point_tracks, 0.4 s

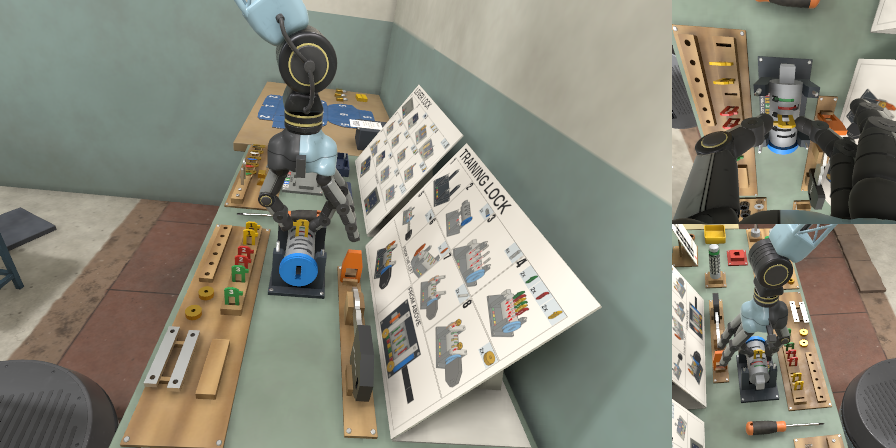R -65 -7 690, -8 83 56, 100 5 6, 27, tips 0 -26 176, 30 95 176, 0 25 178, -30 97 176. Camera 487, 12 -83 -54
0: (301.5, 159.3, 0.623)
1: (286.9, 218.8, 0.688)
2: (312.8, 220.1, 0.691)
3: (0.000, -0.026, 0.176)
4: (0.030, 0.095, 0.176)
5: (0.000, 0.025, 0.178)
6: (-0.030, 0.097, 0.176)

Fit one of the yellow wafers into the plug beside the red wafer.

0: (300.3, 167.1, 0.631)
1: (284.8, 225.4, 0.696)
2: (313.6, 226.6, 0.699)
3: (0.000, -0.029, 0.176)
5: (0.000, 0.028, 0.177)
